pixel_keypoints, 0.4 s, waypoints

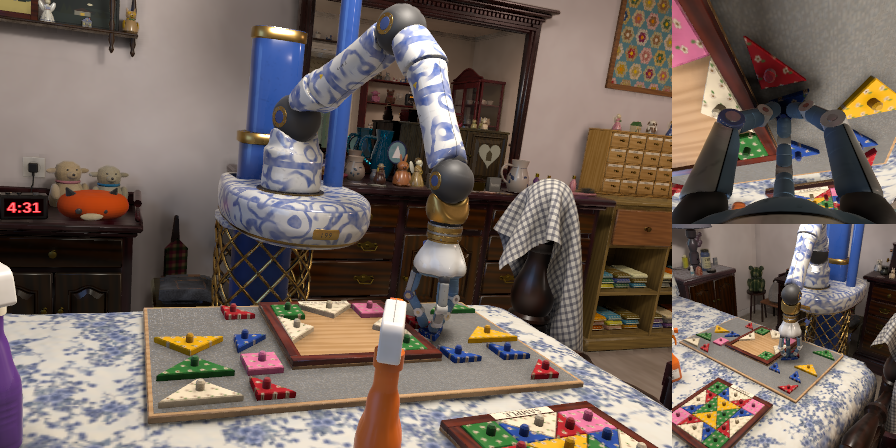R 170 173 1013, -10 98 19, 89 17 -42, 9, tips 0 -13 146, 10 6 146, -11 6 146. Base. Camera 388, 10 -98 -20

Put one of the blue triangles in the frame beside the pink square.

R602527496587623494599627498t500505497i494496497m506496497 B500500500
